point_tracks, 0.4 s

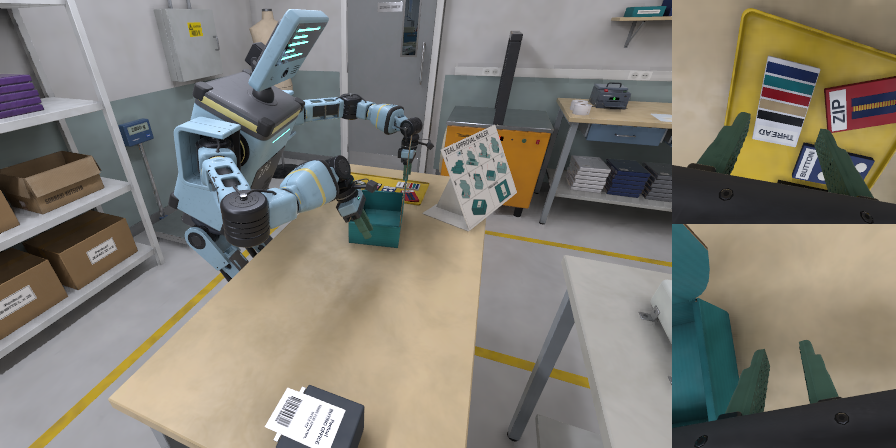R 93 20 1010, 48 80 37, -22 51 -83, 30. L 311 -215 1498, 2 87 50, -34 47 -81, 64. Base. Camera 650, -2 -86 -51
0: (347.8, 196.2, 0.966)
1: (367.9, 225.4, 1.031)
2: (365.5, 234.5, 0.989)
10: (408.4, 147.1, 1.438)
11: (404.4, 177.4, 1.464)
12: (407.7, 170.6, 1.532)
base: (0.000, 0.000, 0.000)

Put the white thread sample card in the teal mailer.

0: (347.9, 196.3, 0.966)
1: (367.9, 225.5, 1.031)
2: (365.6, 234.6, 0.989)
10: (407.7, 156.0, 1.458)
11: (403.8, 185.8, 1.484)
12: (406.9, 178.6, 1.552)
